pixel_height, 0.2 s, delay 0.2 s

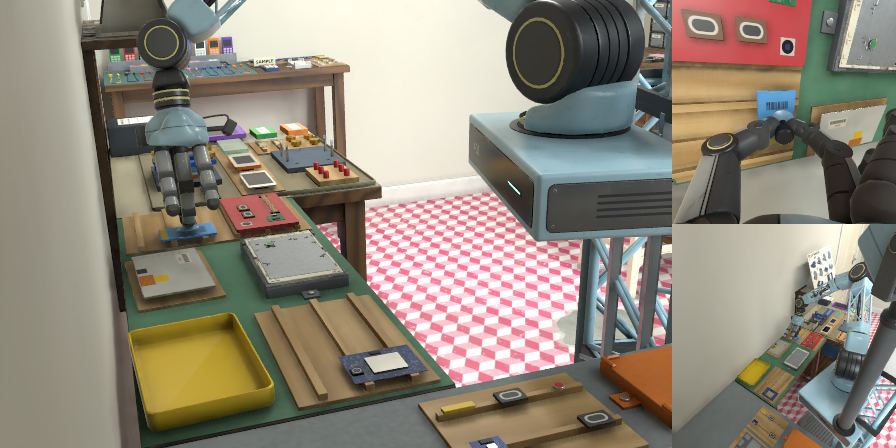R -263 394 1205, 9 95 -29, 28 -30 -91, 7, tips 0 -17 174, 30 126 155, 0 12 177, -30 125 157. Base. Camera 442, -1 33 94, 100 4 0

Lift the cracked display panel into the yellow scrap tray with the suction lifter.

R200200076513500504493t500534481i500500500m500450462r500502498 B500500500
